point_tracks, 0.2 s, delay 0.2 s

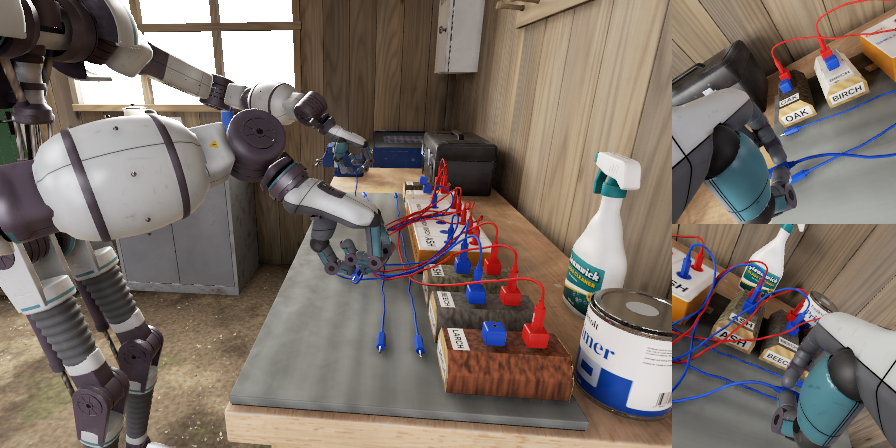R 34 81 628, 17 94 30, 95 -8 -30, 0, tips 24 45 133, 27 71 135, 9 54 88. L 65 -164 1315, 13 94 31, -99 15 -5, 0, tips 24 -46 133, 27 -71 135, 9 -54 87. Base. Camera 377, 0 -94 -33
0: (344.5, 201.6, 0.591)
1: (350.9, 275.0, 0.631)
2: (363.3, 274.5, 0.625)
3: (0.024, 0.045, 0.133)
4: (0.027, 0.071, 0.135)
5: (0.009, 0.054, 0.088)
10: (350.7, 136.1, 1.279)
11: (351.9, 173.5, 1.315)
12: (357.9, 172.7, 1.316)
13: (0.024, -0.046, 0.133)
14: (0.027, -0.071, 0.135)
15: (0.009, -0.054, 0.087)
base: (0.000, 0.000, 0.000)

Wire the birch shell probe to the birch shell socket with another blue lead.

0: (341.5, 179.2, 0.622)
1: (361.0, 243.8, 0.675)
2: (371.6, 242.9, 0.664)
3: (0.025, 0.054, 0.130)
4: (0.029, 0.063, 0.131)
5: (0.009, 0.055, 0.087)
10: (355.0, 126.7, 1.280)
11: (360.4, 164.4, 1.290)
12: (366.2, 163.0, 1.293)
13: (0.025, -0.054, 0.130)
14: (0.029, -0.063, 0.131)
15: (0.009, -0.054, 0.082)
